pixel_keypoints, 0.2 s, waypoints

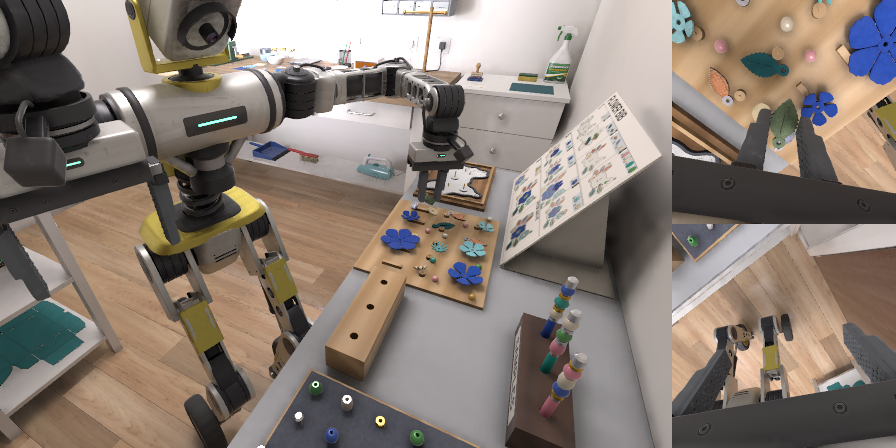R -226 32 349, 0 83 56, -73 38 -57, 110. L 213 -65 794, 0 83 55, -99 6 -9, 26. Base. Camera 457, 0 -83 -56

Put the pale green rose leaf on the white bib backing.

R222373500 L613362587597431588612434572 B500500501
